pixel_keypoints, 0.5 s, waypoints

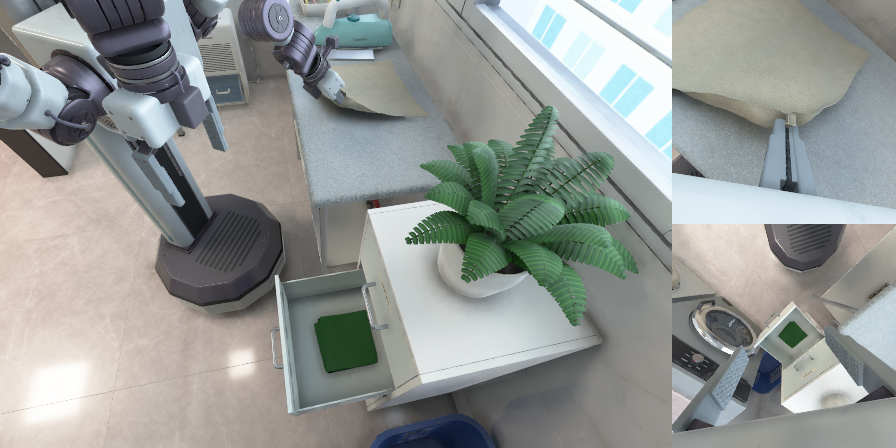R -201 -81 449, -2 56 83, 34 -78 53, 104. L 12 -332 835, 43 13 89, 66 63 -41, 2. Camera 962, 2 -56 -83

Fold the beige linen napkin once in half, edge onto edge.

R323304499335463499384374499 L463320513498335491491327495
